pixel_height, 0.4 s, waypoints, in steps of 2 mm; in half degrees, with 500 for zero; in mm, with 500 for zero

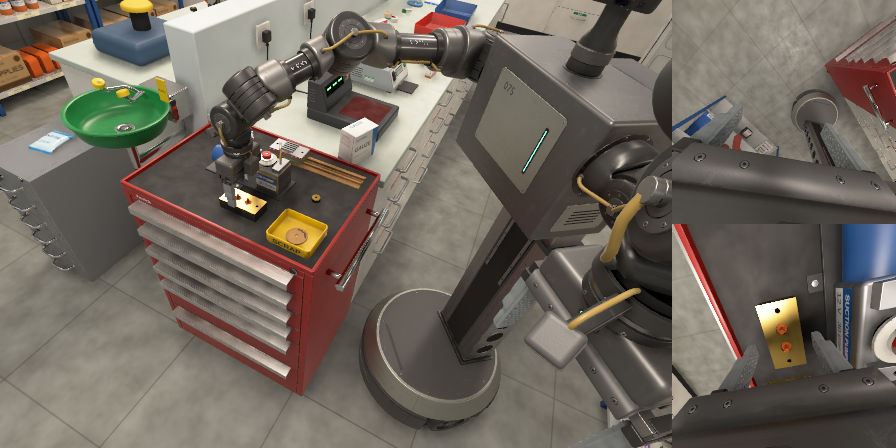R -170 628 697, 0 100 0, 43 0 90, 74. L 221 320 136, 0 100 0, -21 0 98, 110. Camera 1576, 7 72 69, 100 -10 0

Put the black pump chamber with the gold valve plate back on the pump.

R242204452501499501500 L540375628
